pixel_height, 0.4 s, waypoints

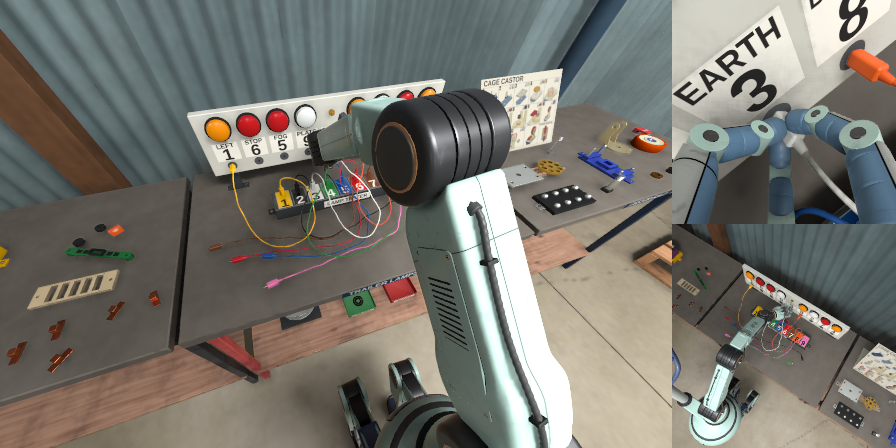R -12 444 705, 6 54 84, 59 66 -47, 4, tips 0 -6 143, 12 3 145, -12 3 145. Base. Head -18 50. Camera 567, 0 76 65, 100 0 0

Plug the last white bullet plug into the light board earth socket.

R331148124499500500529t500482504i510510502m490510502 B500500500 E500500
